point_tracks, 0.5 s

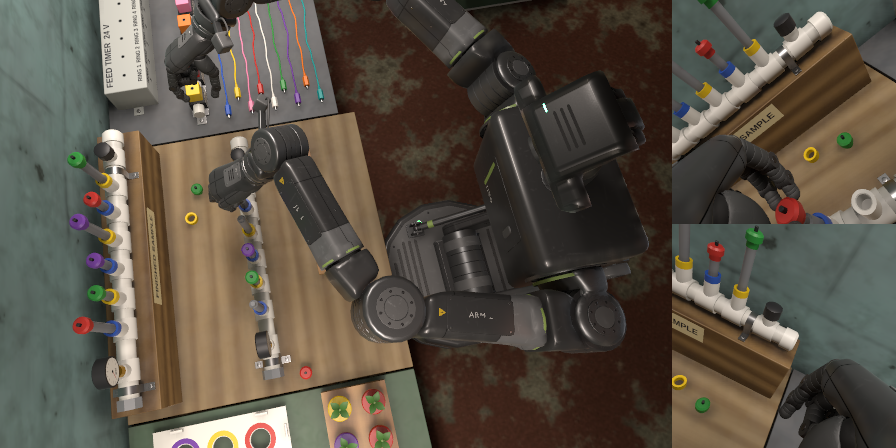R -270 -257 883, 4 50 87, -98 17 -5, 25, tips 16 19 124, 15 75 125, 6 44 74, -10 41 66, -21 39 59. L -195 -62 895, 0 28 96, 98 -18 6, 16, tips 15 -33 123, 25 -63 125, 4 -64 125, -10 -43 56, -22 -41 51. Base. Camera 991, 0 -28 -96
0: (177.5, 41.4, 0.779)
1: (210.1, 91.3, 0.884)
2: (187.2, 95.0, 0.882)
3: (0.016, 0.019, 0.124)
4: (0.015, 0.075, 0.125)
5: (0.006, 0.044, 0.074)
6: (-0.010, 0.041, 0.066)
7: (-0.021, 0.039, 0.059)
10: (223.4, 168.2, 0.780)
11: (246.4, 190.3, 0.896)
12: (228.6, 193.4, 0.894)
13: (0.015, -0.033, 0.123)
14: (0.025, -0.063, 0.125)
15: (0.004, -0.064, 0.125)
16: (-0.010, -0.043, 0.056)
17: (-0.022, -0.041, 0.051)
base: (0.000, 0.000, 0.000)

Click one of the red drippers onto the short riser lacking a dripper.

0: (177.3, 41.7, 0.779)
1: (210.0, 91.5, 0.884)
2: (187.1, 95.2, 0.882)
10: (225.1, 169.8, 0.786)
11: (244.1, 192.1, 0.902)
12: (233.8, 193.9, 0.901)
13: (0.018, -0.065, 0.109)
14: (0.021, -0.046, 0.118)
15: (0.005, -0.047, 0.117)
16: (-0.010, -0.042, 0.056)
17: (-0.021, -0.041, 0.051)
